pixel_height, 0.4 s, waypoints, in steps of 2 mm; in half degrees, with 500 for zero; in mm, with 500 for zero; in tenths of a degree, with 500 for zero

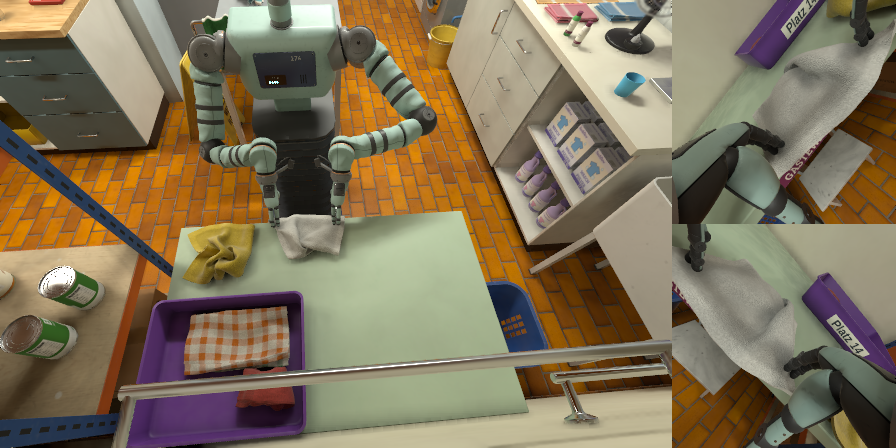R -188 857 545, 0 100 4, 8 4 -100, 81, tips 13 -9 103, 18 88 104, 4 89 106. L 10 858 554, 0 100 4, 4 -4 100, 81, tips 12 9 104, 18 -88 104, 4 -89 105. Base. Camera 1716, 1 86 50, 100 -1 0

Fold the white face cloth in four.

R277208429500500500499t500500501i499492503m500499499 L336204429501489500499t500500501i499499500m500502501 B500500500
